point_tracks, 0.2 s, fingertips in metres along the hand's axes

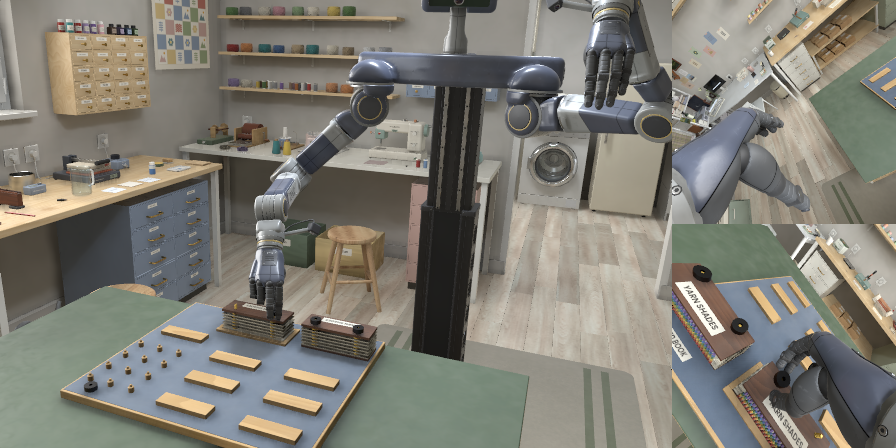R -139 196 1315, -3 95 30, 4 30 -95, 31, tips 14 24 124, 23 70 126, 6 70 125, -10 40 66, -21 39 59. L 459 -226 1038, -3 96 29, 36 -26 90, 96, tips 15 12 123, 21 -106 124, 4 -106 125, -13 -107 122, -28 -104 102. Base. Camera 1482, 3 -96 -29
0: (274.1, 259.6, 1.279)
1: (274.6, 304.2, 1.339)
2: (273.4, 314.0, 1.290)
3 thumb: (0.014, 0.024, 0.124)
4 index: (0.023, 0.070, 0.126)
5 middle: (0.006, 0.070, 0.125)
6 ring: (-0.010, 0.040, 0.066)
7 little: (-0.021, 0.039, 0.059)
10: (601.3, 27.0, 1.003)
11: (589.3, 95.4, 1.090)
12: (591.7, 99.7, 0.986)
13 thumb: (0.015, 0.012, 0.123)
14 index: (0.021, -0.106, 0.124)
15 middle: (0.004, -0.106, 0.125)
16 ring: (-0.013, -0.107, 0.122)
17 little: (-0.028, -0.104, 0.102)
base: (0.000, 0.000, 0.000)

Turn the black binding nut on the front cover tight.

0: (273.0, 259.2, 1.279)
1: (269.8, 304.3, 1.336)
2: (276.8, 313.3, 1.292)
3 thumb: (0.015, 0.024, 0.124)
7 little: (-0.021, 0.039, 0.058)
10: (601.3, 27.0, 1.003)
11: (589.4, 95.4, 1.090)
12: (591.7, 99.7, 0.986)
